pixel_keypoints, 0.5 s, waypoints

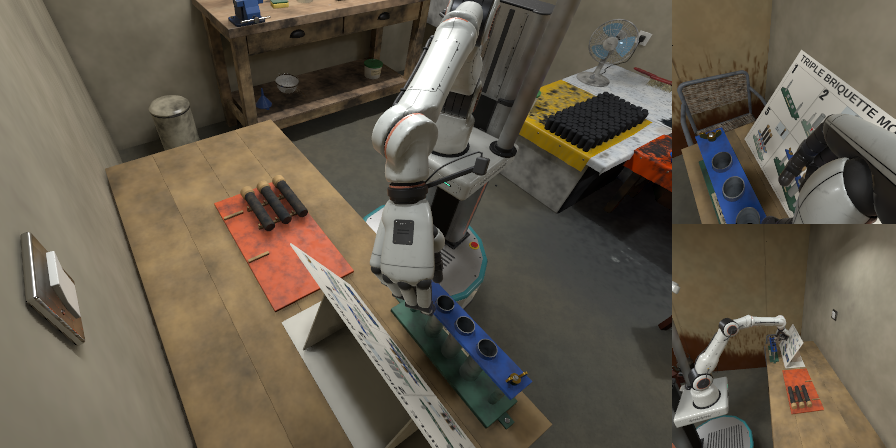R 181 125 681, 38 61 70, -34 79 -51, 25, tips 21 34 177, 21 99 178, 9 62 106, -14 57 94, -31 55 84. Base. Camera 782, 3 -67 -74

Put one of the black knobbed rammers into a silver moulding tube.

R488465665523504629514527645i500500500m500500500r500500499l500500500 B500500500
